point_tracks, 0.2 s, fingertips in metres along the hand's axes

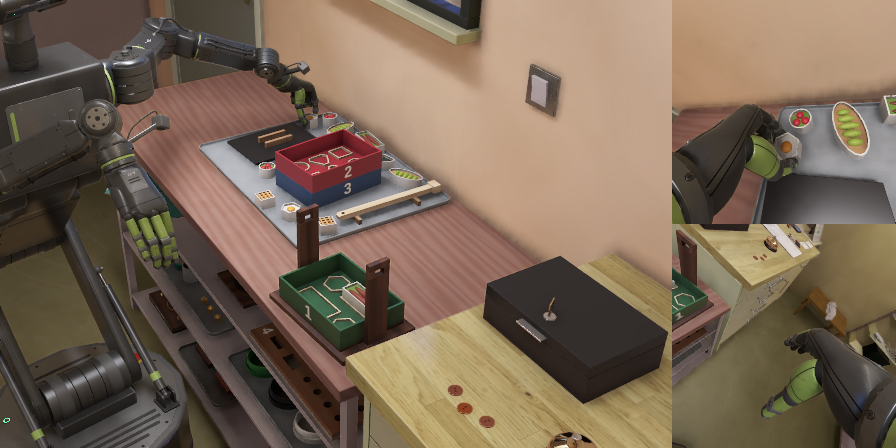R -313 32 1504, -1 85 53, 65 41 -64, 96, tips 15 -12 123, 21 106 124, 4 106 125, -13 107 122, -28 104 102. L -74 -302 2484, 24 89 40, -50 46 -73, 22, tips 15 -21 124, 15 -73 125, 6 -44 65, -10 -40 58, -22 -41 53. Base. Camera 1108, 0 -84 -54
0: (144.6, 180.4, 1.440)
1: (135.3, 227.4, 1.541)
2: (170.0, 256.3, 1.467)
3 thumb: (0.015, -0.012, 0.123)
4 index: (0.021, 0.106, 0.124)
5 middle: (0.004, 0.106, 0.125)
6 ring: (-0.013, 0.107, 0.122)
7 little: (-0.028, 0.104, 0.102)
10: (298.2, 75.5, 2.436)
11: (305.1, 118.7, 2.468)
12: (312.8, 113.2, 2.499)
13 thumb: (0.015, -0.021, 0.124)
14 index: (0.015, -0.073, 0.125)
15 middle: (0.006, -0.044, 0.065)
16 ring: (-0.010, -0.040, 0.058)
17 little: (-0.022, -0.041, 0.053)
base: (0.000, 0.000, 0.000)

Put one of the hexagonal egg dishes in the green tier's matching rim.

0: (144.5, 180.5, 1.440)
1: (135.2, 227.5, 1.541)
2: (170.0, 256.4, 1.467)
10: (300.1, 70.3, 2.421)
11: (307.9, 113.1, 2.458)
12: (313.2, 109.6, 2.477)
13 thumb: (0.016, -0.036, 0.121)
14 index: (0.017, -0.059, 0.122)
15 middle: (0.006, -0.044, 0.064)
16 ring: (-0.010, -0.041, 0.057)
17 little: (-0.021, -0.041, 0.052)
